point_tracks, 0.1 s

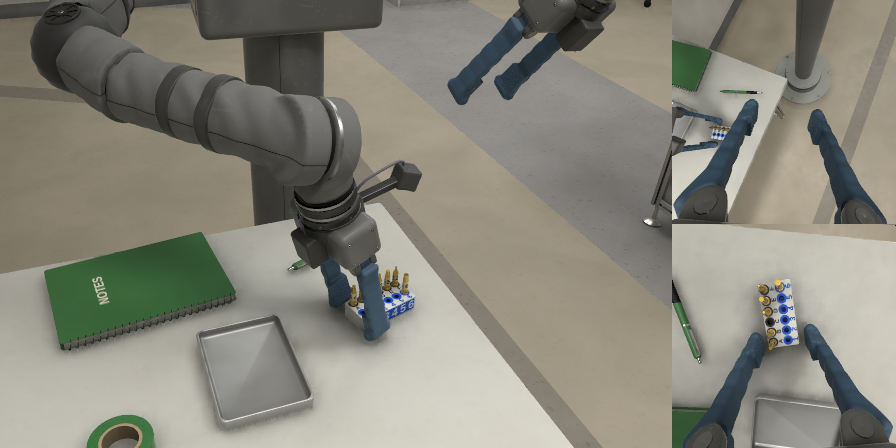R 26 100 794, 20 72 67, 59 46 -67, 54. L 183 -169 814, -45 46 76, 80 -18 58, 69. Camera 552, 2 -83 -56
0: (337.0, 236.5, 0.713)
1: (338.2, 290.9, 0.818)
2: (376.2, 325.0, 0.769)
10: (553.8, 15.3, 0.722)
11: (508.5, 82.2, 0.839)
12: (459.8, 86.4, 0.788)

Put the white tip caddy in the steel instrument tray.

0: (337.0, 237.5, 0.715)
1: (347.9, 300.4, 0.807)
2: (365.4, 316.1, 0.784)
10: (558.8, 35.3, 0.719)
11: (500.1, 91.5, 0.834)
12: (461.3, 97.4, 0.785)
